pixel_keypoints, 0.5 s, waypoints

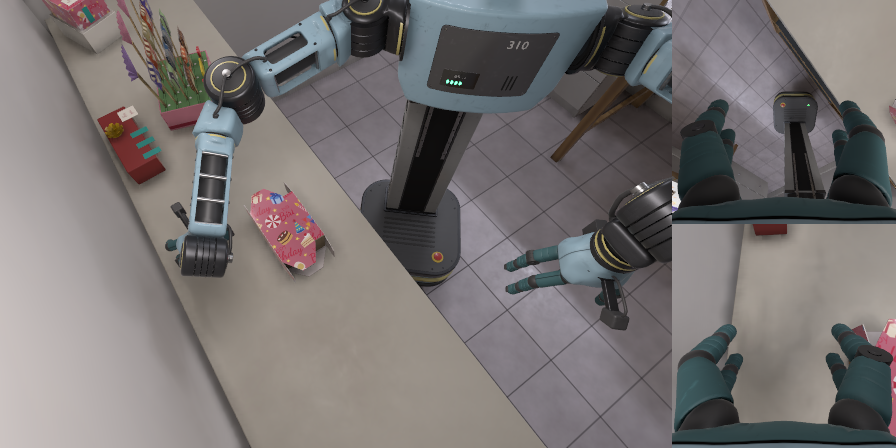R -298 27 802, -38 -12 92, 81 -52 26, 99, tips 19 -57 131, 19 58 131, -19 58 131, -19 -57 131. L 343 91 570, 2 43 90, -99 -11 8, 112, tips 19 66 131, 19 -66 131, -19 -66 131, -19 66 131. Base. Camera 1680, -2 -43 -90

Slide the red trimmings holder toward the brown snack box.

R324424608302445594350406593t500500500i500501500m500500500r500500500 L767545500 B500500500
